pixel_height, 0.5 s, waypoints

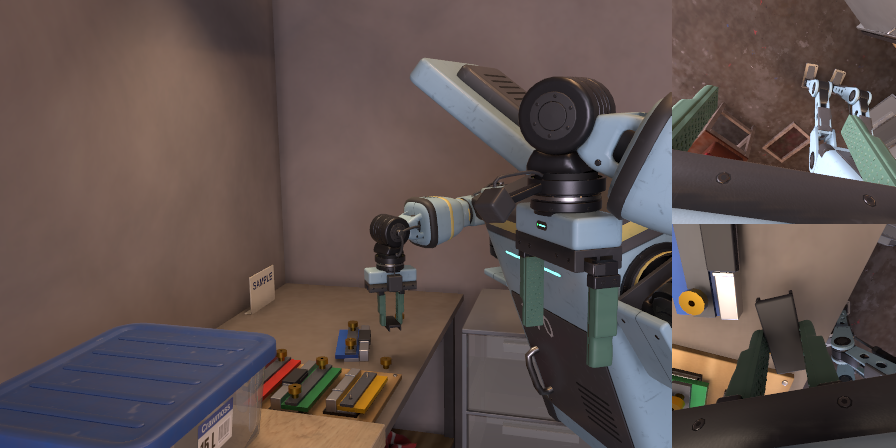R 110 492 1505, -1 100 0, 98 0 20, 28. L 213 225 633, 0 100 -1, -21 1 98, 110. Base. Camera 589, -1 17 98, 100 3 0

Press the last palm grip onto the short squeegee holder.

R372329098500386499472 L562331364501500501500 B500500500
